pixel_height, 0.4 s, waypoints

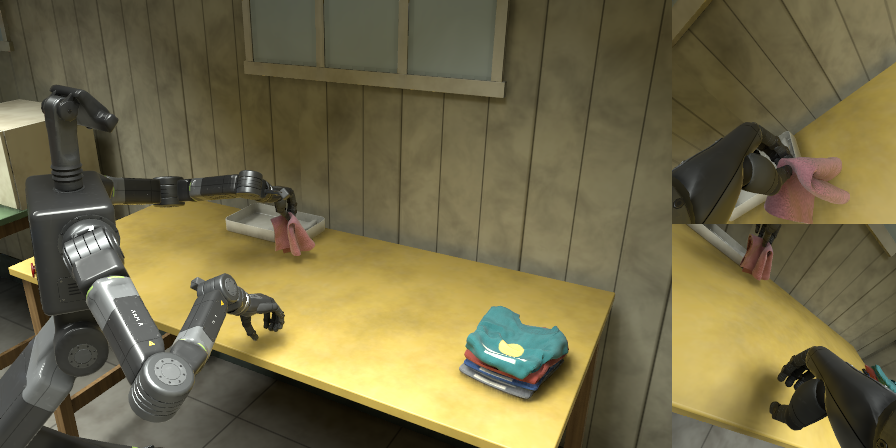R -200 858 1348, 10 98 14, 61 -17 77, 30, tips 15 24 125, 21 69 126, 4 69 125, -12 70 121, -27 72 109. L -159 751 1827, 16 95 27, -48 32 -82, 0, tips 14 -43 122, 23 -58 126, 4 -59 127, -12 -50 122, -28 -51 109. Base. Camera 905, -1 39 92, 100 2 0

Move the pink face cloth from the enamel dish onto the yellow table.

R260329047500500500499t500501499i500500500m500500500r500500500l500499500 L289226120500500500499t506466479i497525488m501517492r500501500l500500500 B500500500
